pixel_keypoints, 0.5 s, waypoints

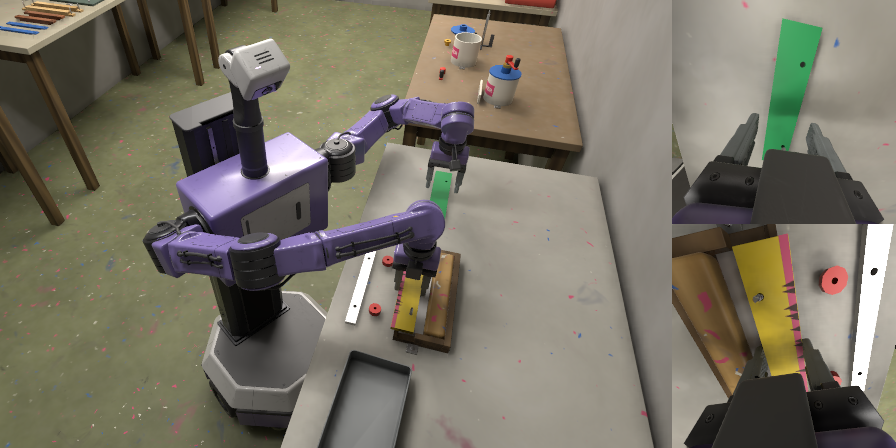R 174 143 1055, -1 71 70, -96 -19 18, 49. L 299 -111 1275, -1 71 70, 96 20 -18, 68. Base. Camera 871, 1 -71 -70

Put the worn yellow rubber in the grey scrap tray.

R582522459588581463562573462 L613387500
